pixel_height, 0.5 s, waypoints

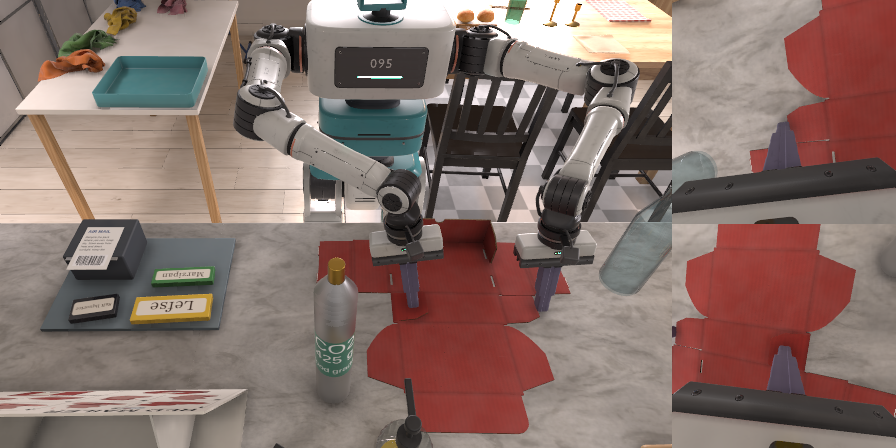R 167 754 549, 20 97 -16, -98 20 1, 0. L 429 759 547, 12 98 -16, -99 12 1, 0. Base. Camera 776, 1 70 71, 100 -2 0

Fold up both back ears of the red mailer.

R411303009499500501500 L534291056501500501501 B499500500
